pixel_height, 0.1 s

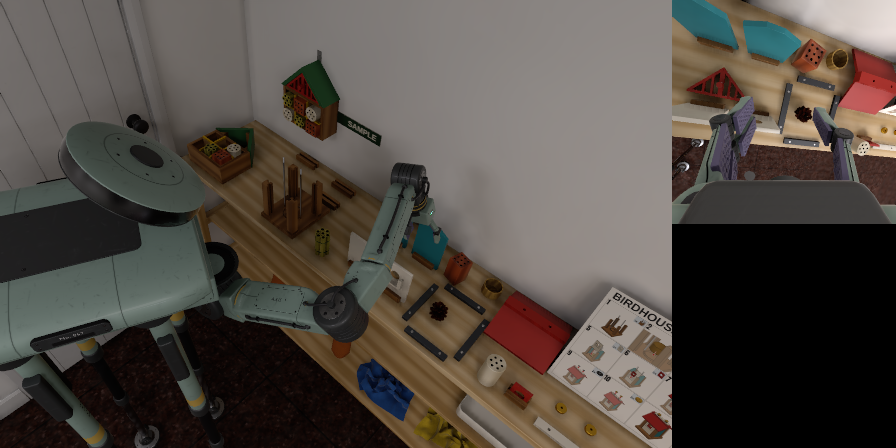R 296 933 845, 34 93 12, 84 -24 -49, 71. Base. Camera 1187, 4 73 68, 100 -6 0

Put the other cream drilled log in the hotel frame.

R423236252500503500500
